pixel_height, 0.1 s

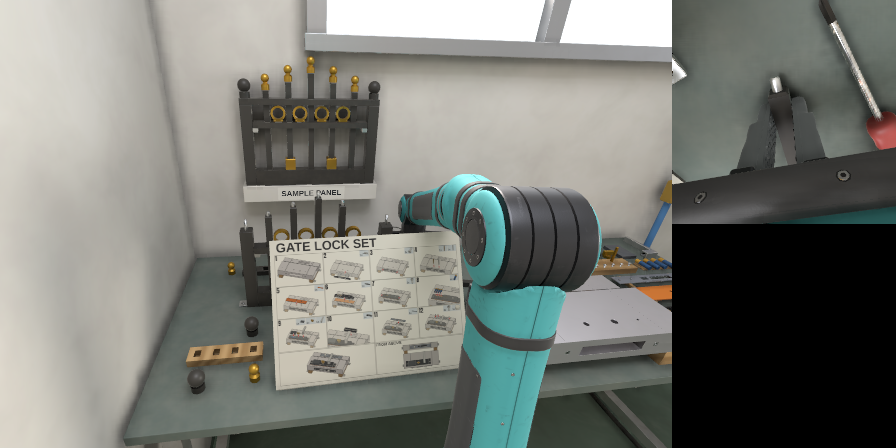R 229 601 870, -1 100 1, 11 -1 99, 16. Base. Camera 615, 1 44 90, 100 -3 0

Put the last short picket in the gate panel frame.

R405274021500500500496 B500500500
